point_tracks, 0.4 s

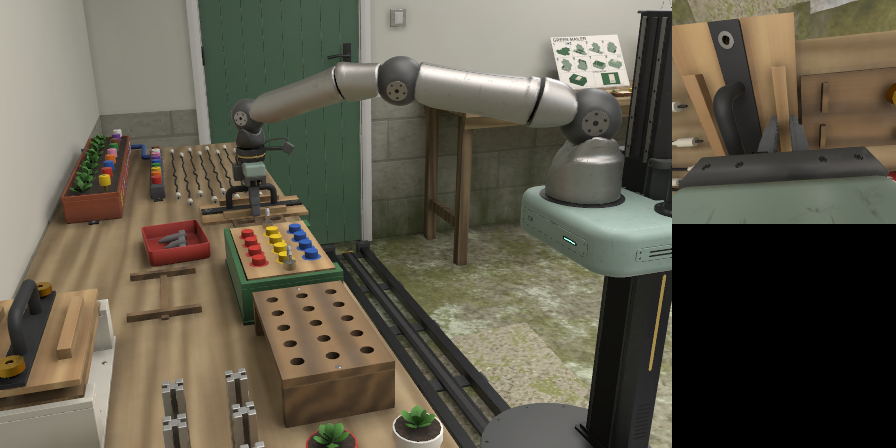R -193 -35 1525, 3 94 33, 26 32 -91, 15. Camera 486, -3 -94 -33
0: (250.6, 159.2, 1.485)
1: (253.0, 206.1, 1.541)
2: (255.2, 210.5, 1.509)

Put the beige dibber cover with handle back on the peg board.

0: (250.0, 147.2, 1.472)
1: (253.0, 195.9, 1.521)
2: (254.2, 198.2, 1.503)
